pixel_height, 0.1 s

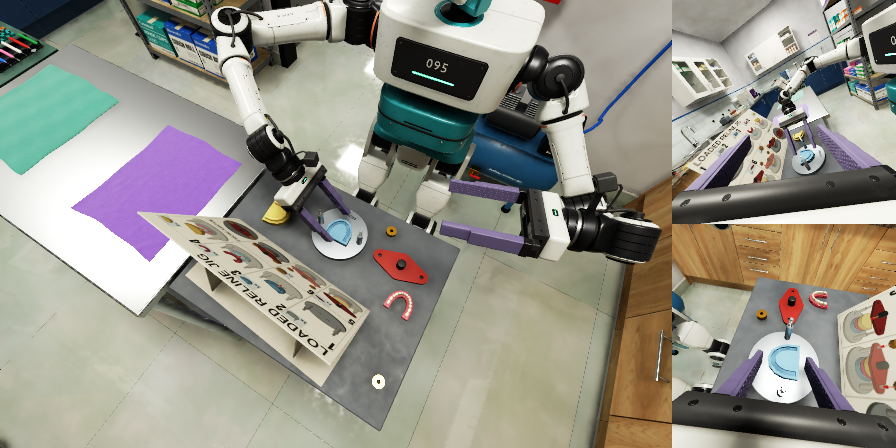R -1 688 347, 56 76 -33, -50 0 -87, 76. L 207 474 275, -93 17 33, 37 35 86, 122. Base. Camera 736, 0 89 45, 100 0 0

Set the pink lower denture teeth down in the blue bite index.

R329216071500503500500 L439230216508482487470 B500500500
